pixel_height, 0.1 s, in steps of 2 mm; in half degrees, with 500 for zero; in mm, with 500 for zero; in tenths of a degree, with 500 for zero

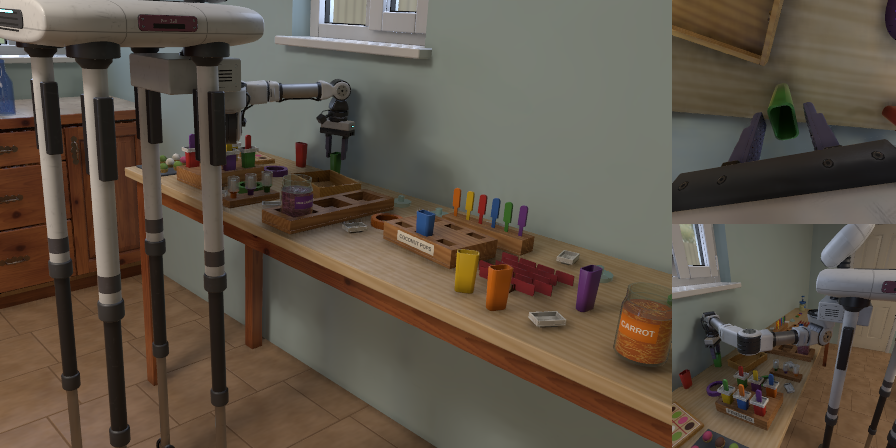R 20 464 2186, -1 100 0, -88 -1 47, 47. Base. Camera 1407, 1 31 95, 100 -4 0

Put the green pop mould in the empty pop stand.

R335157467500500500500
